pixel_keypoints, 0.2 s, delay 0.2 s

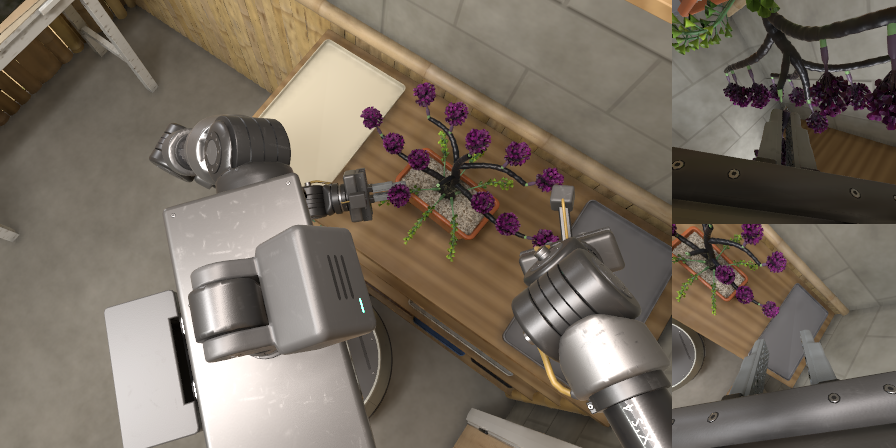R 336 31 697, 41 -15 90, 84 -32 -44, 36. L 144 -78 1064, 97 -14 -17, -20 -92 -34, 7. Base. Camera 1983, -4 -28 -96

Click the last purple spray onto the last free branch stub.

R731558500 L528476472577439478581451471 B500500500
